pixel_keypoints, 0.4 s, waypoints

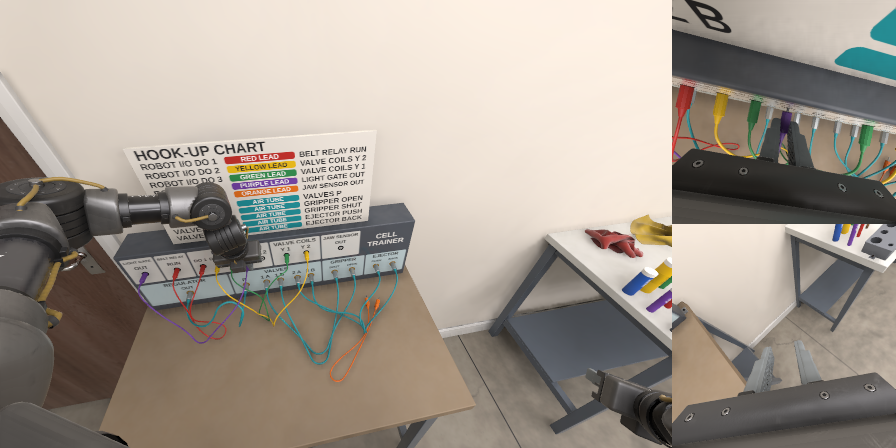R 506 294 507, 29 16 94, 91 27 -32, 30. L -258 122 781, -7 47 88, 98 -12 14, 12. Base. Head 16 40. Camera 1626, 0 -77 -64

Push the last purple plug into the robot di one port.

R820778503750722503782740503 L401533518415555515408558517 B500500500 E499500
